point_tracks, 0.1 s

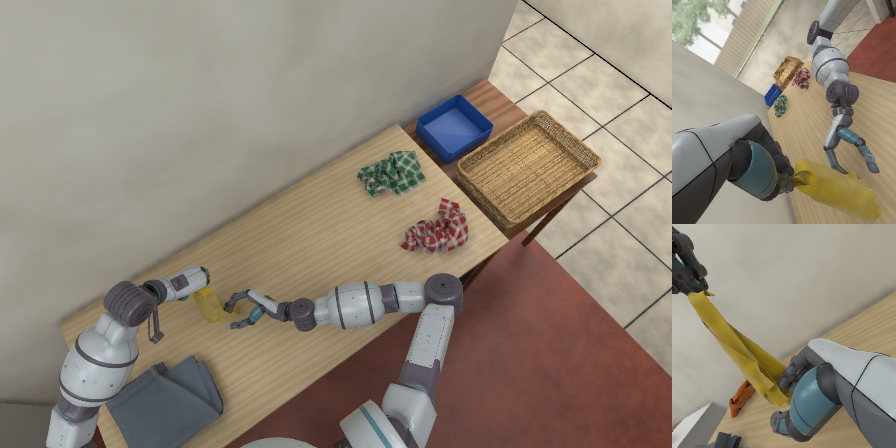R -347 309 1401, -84 53 12, -44 -80 40, 38, tips 22 29 153, 30 87 154, 6 87 154. L -400 172 1201, -16 15 98, -82 53 -21, 0, tips 21 -46 154, 30 -63 155, 11 -62 155. Base. Camera 1500, -4 -43 -90
0: (260.6, 297.4, 1.386)
1: (234.2, 323.3, 1.389)
2: (228.3, 308.0, 1.412)
3: (0.022, 0.029, 0.153)
4: (0.030, 0.087, 0.154)
5: (0.006, 0.087, 0.154)
10: (187.5, 282.7, 1.083)
11: (192.2, 285.1, 1.198)
12: (198.5, 281.2, 1.203)
13: (0.021, -0.046, 0.154)
14: (0.030, -0.063, 0.155)
15: (0.011, -0.062, 0.155)
base: (0.000, 0.000, 0.000)

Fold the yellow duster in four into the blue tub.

0: (258.8, 298.5, 1.385)
1: (232.3, 324.3, 1.388)
2: (226.4, 309.0, 1.412)
3: (0.021, 0.029, 0.153)
4: (0.030, 0.087, 0.155)
5: (0.005, 0.087, 0.155)
10: (187.5, 282.7, 1.083)
11: (192.1, 285.1, 1.198)
12: (198.4, 281.2, 1.203)
13: (0.026, -0.085, 0.136)
14: (0.028, -0.038, 0.143)
15: (0.007, -0.049, 0.148)
